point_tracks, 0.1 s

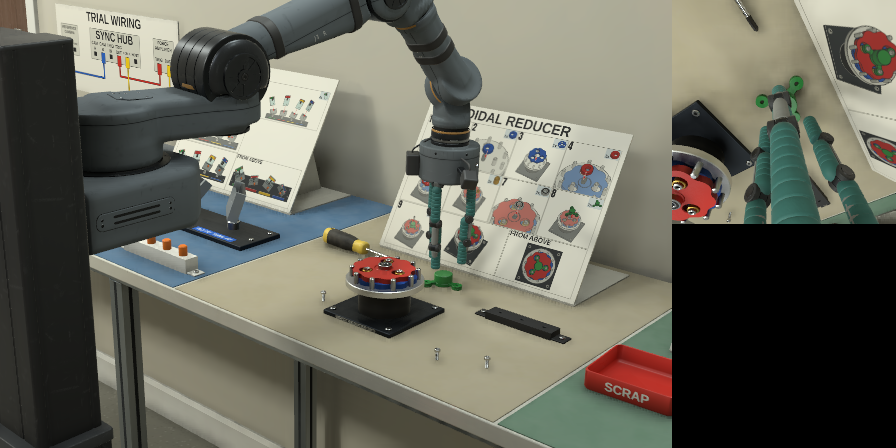R 185 54 1724, -2 95 31, 52 -26 81, 46. Base. Camera 655, 1 -95 -32
0: (446.5, 187.2, 1.687)
1: (434.2, 259.9, 1.698)
2: (451.0, 249.1, 1.751)
base: (0.000, 0.000, 0.000)

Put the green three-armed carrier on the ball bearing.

0: (446.1, 188.2, 1.687)
1: (434.9, 261.0, 1.698)
2: (451.7, 249.5, 1.752)
